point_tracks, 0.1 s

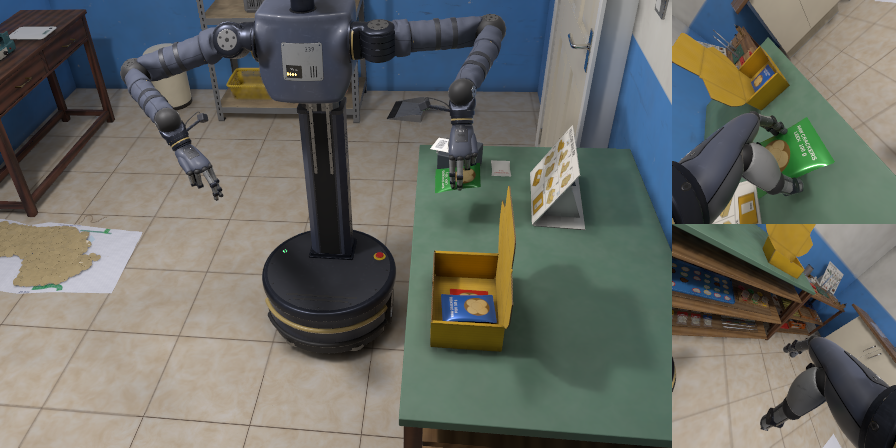R -377 -104 1951, 12 83 55, 67 34 -66, 96, tips 15 -12 123, 23 106 124, 6 106 126, -10 40 66, -22 39 60. L 334 -141 1855, 12 72 68, 13 -69 71, 78, tips 14 -3 125, 24 -92 126, 5 -101 126, -10 -43 56, -22 -42 51. Base. Camera 1987, -6 -80 -60
0: (196.6, 150.8, 1.885)
1: (195.5, 181.3, 1.989)
2: (216.9, 193.6, 1.912)
3: (0.015, -0.012, 0.123)
4: (0.023, 0.106, 0.124)
5: (0.006, 0.106, 0.126)
6: (-0.010, 0.040, 0.066)
7: (-0.022, 0.039, 0.060)
10: (455.3, 137.3, 1.773)
11: (455.5, 161.1, 1.889)
12: (455.3, 183.8, 1.820)
13: (0.014, -0.003, 0.125)
14: (0.024, -0.092, 0.126)
15: (0.005, -0.101, 0.126)
16: (-0.010, -0.043, 0.056)
17: (-0.022, -0.042, 0.051)
base: (0.000, 0.000, 0.000)

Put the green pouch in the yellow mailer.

0: (196.4, 151.3, 1.884)
1: (195.5, 181.8, 1.988)
2: (216.8, 194.0, 1.912)
7: (-0.021, 0.039, 0.060)
10: (455.3, 137.8, 1.772)
11: (455.5, 163.1, 1.883)
12: (455.3, 182.4, 1.824)
13: (0.016, -0.023, 0.125)
14: (0.023, -0.085, 0.127)
15: (0.007, -0.088, 0.125)
16: (-0.011, -0.043, 0.056)
base: (0.055, 0.000, 0.004)
